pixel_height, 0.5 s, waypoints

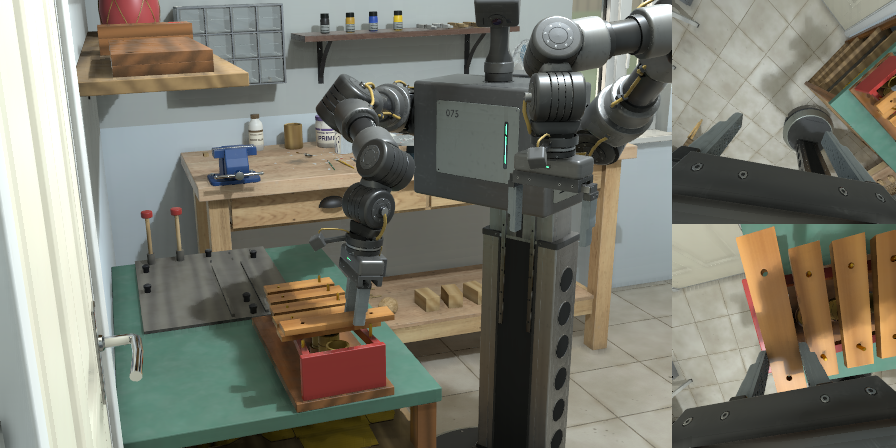R 18 583 1337, -14 99 -4, -30 0 95, 41. L 323 376 1163, 0 100 0, -72 0 70, 110. Base. Camera 740, -1 29 96, 100 3 0

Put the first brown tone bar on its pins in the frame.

R353317147501499499492 L548229364 B500500500
